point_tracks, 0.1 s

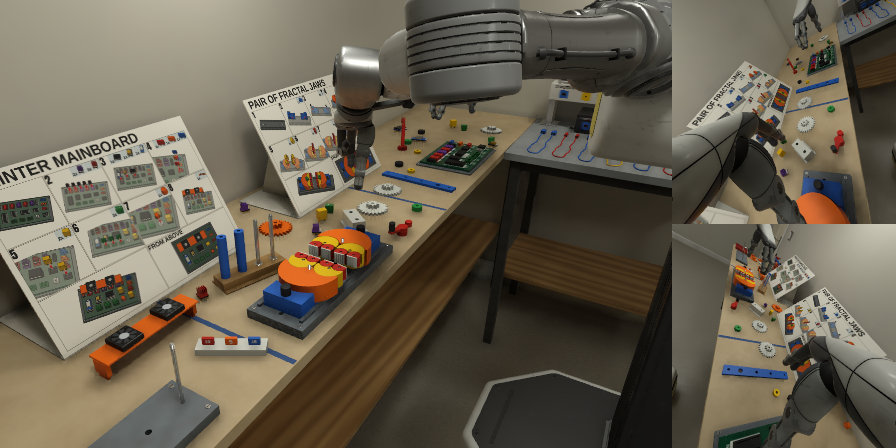R 329 -309 1389, 0 89 45, -92 18 -35, 104, tips 9 -10 133, 25 111 135, 7 113 135, -11 43 71. L 44 -102 978, 0 89 45, 7 45 -89, 104, tips 9 10 133, 26 -113 135, 7 -113 135, -11 -44 71. Base. Camera 533, 0 -89 -45
0: (459.1, 65.8, 1.336)
1: (473.0, 108.6, 1.411)
2: (435.4, 113.1, 1.368)
3: (0.009, -0.010, 0.133)
4: (0.025, 0.111, 0.135)
5: (0.007, 0.113, 0.135)
6: (-0.011, 0.043, 0.071)
10: (359.3, 108.8, 0.924)
11: (361.5, 182.4, 0.923)
12: (354.7, 159.8, 1.033)
13: (0.009, 0.010, 0.133)
14: (0.026, -0.113, 0.135)
15: (0.007, -0.113, 0.135)
16: (-0.011, -0.044, 0.071)
base: (0.000, 0.000, 0.000)

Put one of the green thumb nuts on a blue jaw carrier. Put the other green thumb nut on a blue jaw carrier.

0: (458.8, 65.9, 1.336)
1: (472.7, 108.6, 1.411)
2: (435.2, 113.3, 1.368)
4: (0.026, 0.113, 0.135)
10: (358.9, 109.1, 0.925)
11: (361.1, 182.7, 0.923)
12: (354.4, 160.0, 1.033)
15: (0.007, -0.112, 0.135)
16: (-0.011, -0.043, 0.070)
base: (0.006, -0.042, 0.000)
